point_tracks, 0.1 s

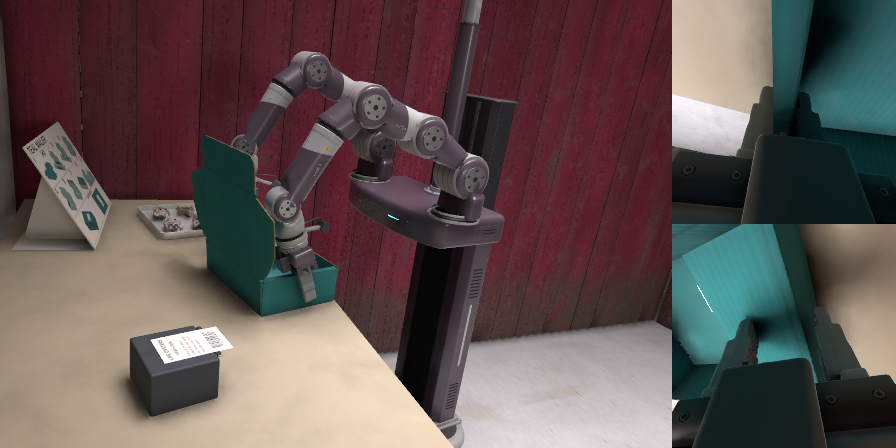R -244 27 1357, -3 100 4, -50 -5 86, 55. L -67 156 1185, 20 89 42, -49 -28 83, 20. Base. Camera 551, 11 -95 -30
0: (242.6, 187.3, 1.352)
1: (246.6, 234.4, 1.325)
2: (236.6, 232.5, 1.389)
10: (293.2, 246.0, 1.135)
11: (301.8, 288.5, 1.201)
12: (309.5, 295.2, 1.169)
base: (0.000, 0.000, 0.000)

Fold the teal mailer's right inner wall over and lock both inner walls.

0: (242.5, 187.6, 1.352)
1: (246.4, 234.8, 1.325)
2: (236.4, 232.8, 1.389)
10: (293.3, 247.1, 1.137)
11: (303.4, 289.1, 1.204)
12: (310.8, 295.6, 1.171)
